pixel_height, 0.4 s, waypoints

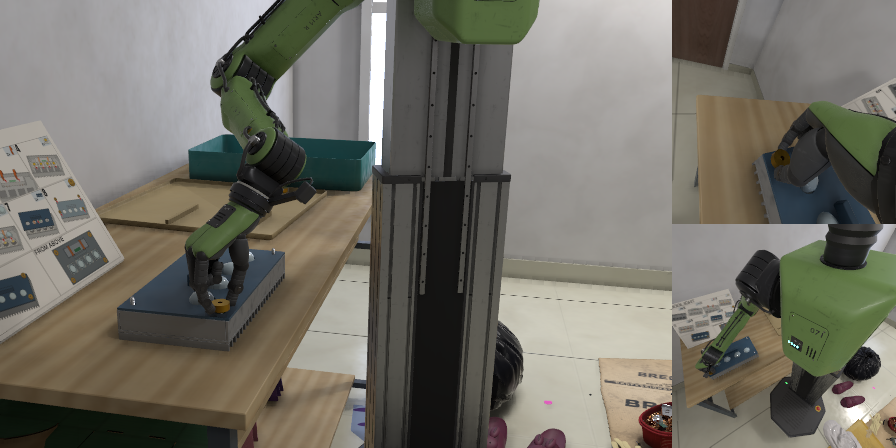R -159 392 927, 0 100 0, -81 0 -59, 11, tips 11 29 125, 18 64 126, 6 45 69, -10 42 62. Base. Camera 461, 0 28 96, 100 -2 0

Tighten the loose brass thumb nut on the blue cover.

R219300069500500500506t505495500i497505500m500500499r500500500 B500500500
